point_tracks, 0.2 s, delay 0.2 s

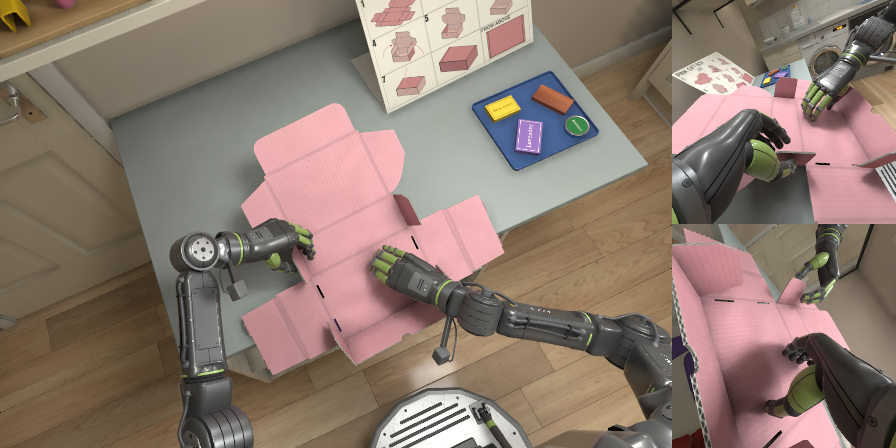R 125 105 1024, -11 -11 99, -91 -39 -15, 76, tips 15 2 124, 21 93 125, 4 92 125, -12 94 122, -28 93 108. L -70 72 959, 41 44 80, -73 69 -1, 24, tips 15 -28 125, 21 -67 125, 4 -66 125, -13 -65 122, -28 -70 110. Base. Camera 1867, -9 -38 -92
0: (410.2, 287.0, 0.905)
1: (415.2, 281.9, 1.031)
2: (374.4, 264.6, 1.017)
3: (0.015, 0.002, 0.124)
4: (0.021, 0.093, 0.125)
5: (0.004, 0.092, 0.125)
6: (-0.012, 0.094, 0.122)
7: (-0.028, 0.093, 0.108)
10: (267.2, 233.7, 0.864)
11: (290.9, 267.5, 0.959)
12: (307.4, 252.0, 0.960)
13: (0.015, -0.028, 0.125)
14: (0.021, -0.067, 0.125)
15: (0.004, -0.066, 0.125)
16: (-0.013, -0.065, 0.122)
17: (-0.028, -0.070, 0.110)
base: (0.000, 0.000, 0.000)

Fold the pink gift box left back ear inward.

0: (410.7, 286.5, 0.915)
1: (416.4, 281.5, 1.040)
2: (374.9, 264.1, 1.026)
3: (0.013, -0.002, 0.124)
4: (0.021, 0.092, 0.126)
5: (0.004, 0.089, 0.125)
6: (-0.012, 0.094, 0.121)
7: (-0.028, 0.095, 0.108)
10: (270.6, 231.6, 0.866)
11: (298.5, 261.5, 0.962)
12: (305.9, 254.4, 0.962)
13: (0.017, -0.050, 0.118)
14: (0.021, -0.055, 0.122)
15: (0.004, -0.059, 0.123)
16: (-0.013, -0.062, 0.122)
17: (-0.028, -0.065, 0.110)
